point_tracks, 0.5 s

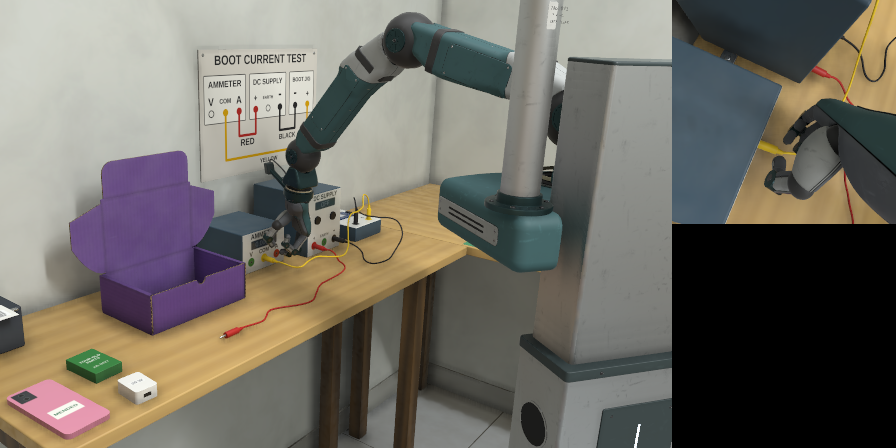R -138 65 1518, -60 80 -5, 57 47 67, 11, tips 17 28 106, 18 65 107, 7 43 74. Base. Camera 544, 3 -96 -28
0: (306.0, 209.3, 1.524)
1: (269.3, 248.5, 1.508)
2: (278.1, 254.6, 1.529)
3: (0.017, 0.028, 0.106)
4: (0.018, 0.065, 0.107)
5: (0.007, 0.043, 0.074)
base: (0.000, 0.000, 0.000)

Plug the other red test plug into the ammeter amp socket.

0: (308.9, 204.1, 1.458)
1: (274.7, 247.6, 1.428)
2: (280.9, 252.5, 1.456)
3: (0.017, 0.027, 0.107)
5: (0.007, 0.044, 0.073)
